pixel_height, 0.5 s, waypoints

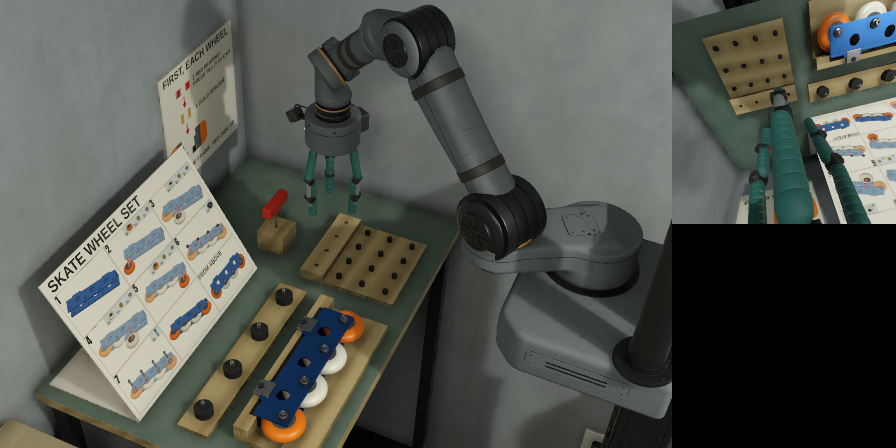R 4 1120 1352, 0 100 -1, 9 -1 -100, 70. Base. Camera 1304, 1 66 75, 100 -1 0

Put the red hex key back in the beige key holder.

R335204177501500499500 B500500500
